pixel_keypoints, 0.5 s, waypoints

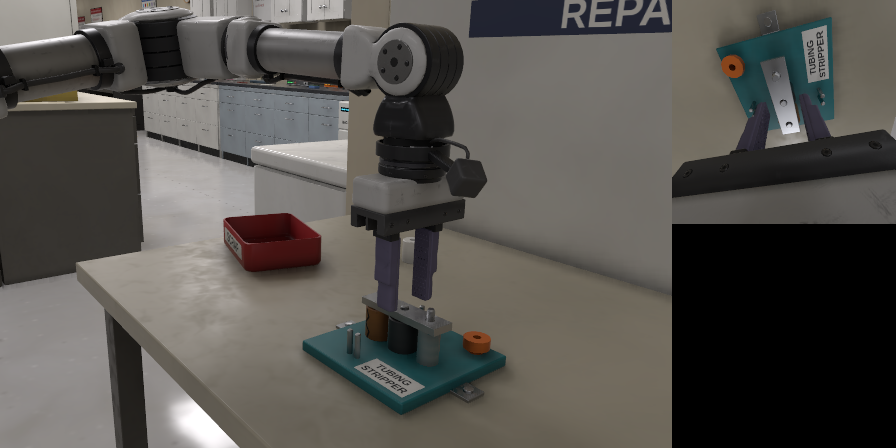R 70 68 587, -2 96 27, -78 15 -60, 38. Camera 292, 2 -96 -26

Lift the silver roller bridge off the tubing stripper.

R573444506573613487560619526
